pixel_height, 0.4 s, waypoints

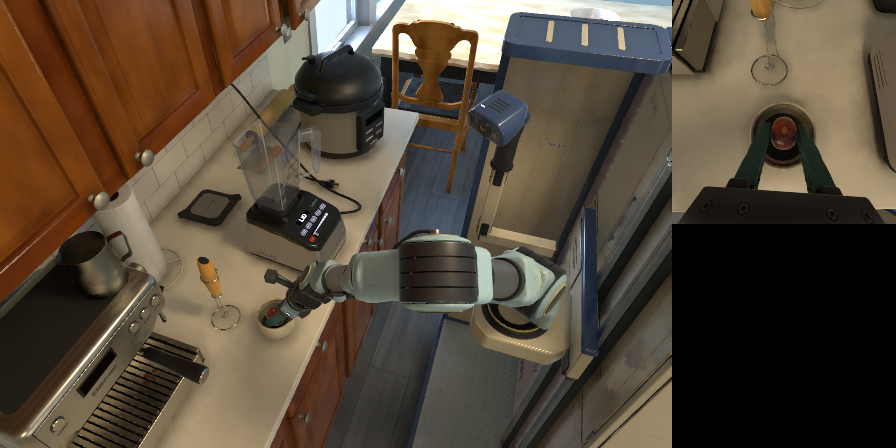R -188 947 622, -52 83 23, 42 1 91, 36. Camera 985, -3 71 70, 100 4 0

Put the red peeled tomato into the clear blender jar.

R274314038500500500497
